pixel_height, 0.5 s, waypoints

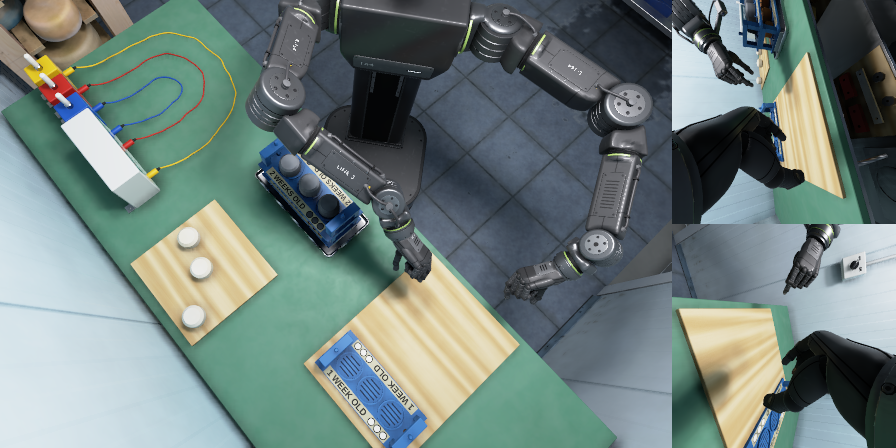R 175 983 162, -16 84 -53, 88 -12 -46, 30, tips 13 10 105, 13 68 105, 5 37 62, -8 34 56, -18 32 50. L 433 1005 108, -11 77 -63, 98 0 -18, 30, tips 12 -10 105, 13 -68 105, 5 -36 63, -8 -34 55, -18 -33 50. Base. Camera 1123, 1 96 27, 100 -1 0

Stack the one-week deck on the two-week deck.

R425289120490465518500t500500500i500500500m500500500r500499500l500500500 L531307120500500500501t500500500i500500500m500500500r500500499l500500500 B500500500
